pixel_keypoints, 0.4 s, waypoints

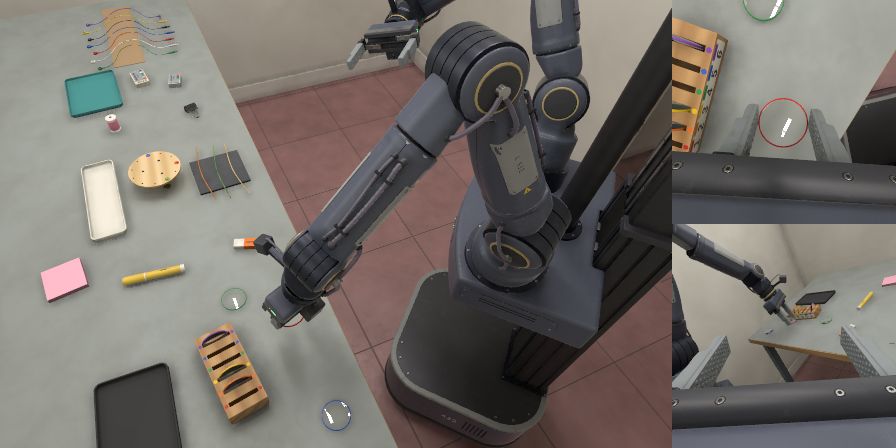R 86 -345 970, -41 74 -53, -86 -12 50, 110. L -83 157 820, -24 48 84, 70 -52 50, 49. Camera 1609, 2 -63 -78

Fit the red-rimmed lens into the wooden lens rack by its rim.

R558212500567253500513259500 L418587467446647434414678438
